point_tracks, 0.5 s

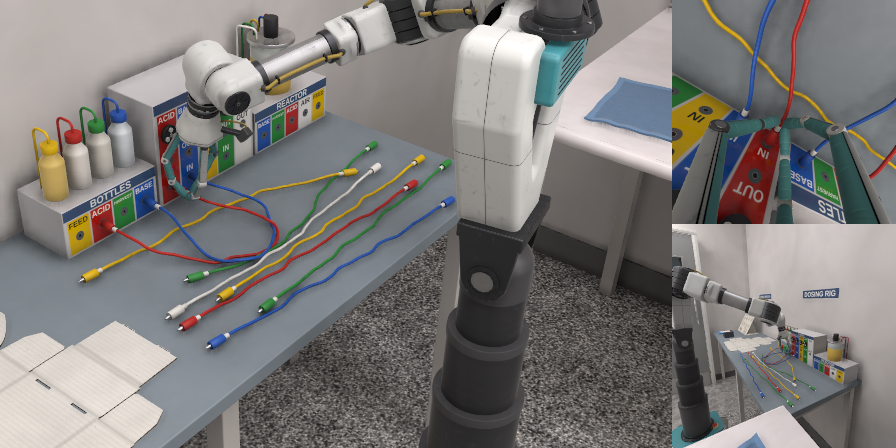R -282 -58 1833, -23 72 66, -57 46 -69, 2, tips 0 -12 199, 3 2 200, -5 4 198. Base. Camera 1795, 3 -83 -55
0: (195.9, 144.2, 1.754)
1: (191.5, 190.0, 1.841)
2: (183.8, 195.0, 1.825)
3: (0.000, -0.012, 0.199)
4: (0.003, 0.002, 0.200)
5: (-0.005, 0.004, 0.198)
base: (0.000, 0.000, 0.000)

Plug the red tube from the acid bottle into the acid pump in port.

0: (195.8, 144.1, 1.753)
1: (189.6, 189.4, 1.840)
2: (182.3, 194.2, 1.825)
3: (0.000, 0.001, 0.195)
4: (-0.012, -0.007, 0.193)
5: (0.005, -0.004, 0.194)
